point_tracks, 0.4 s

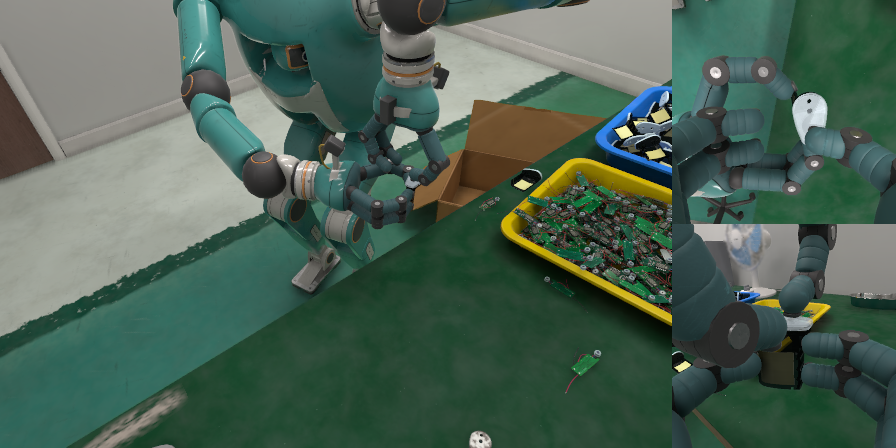R 115 -45 652, 96 13 -23, -26 68 -69, 25, tips 0 -23 129, 12 19 131, -12 18 131. L 95 -72 639, 6 71 70, 70 47 -54, 26, tips 0 22 129, 12 -21 131, -12 -21 130. Camera 545, -8 -73 -68
0: (334.5, 182.6, 0.680)
1: (416.5, 182.2, 0.668)
2: (412.2, 201.9, 0.636)
3: (0.000, -0.023, 0.129)
4: (0.012, 0.019, 0.131)
5: (-0.012, 0.018, 0.131)
10: (405.5, 95.6, 0.555)
11: (414.4, 179.2, 0.627)
12: (389.3, 165.9, 0.652)
13: (0.000, 0.022, 0.129)
14: (0.012, -0.021, 0.131)
15: (-0.012, -0.021, 0.130)

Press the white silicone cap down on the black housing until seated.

0: (334.6, 182.7, 0.680)
1: (415.9, 185.4, 0.663)
2: (413.0, 198.6, 0.642)
3: (0.000, -0.020, 0.128)
4: (0.012, 0.017, 0.131)
5: (-0.012, 0.014, 0.128)
10: (404.7, 102.9, 0.562)
11: (413.7, 184.9, 0.633)
12: (388.6, 171.4, 0.658)
13: (0.000, 0.023, 0.129)
14: (0.012, -0.021, 0.130)
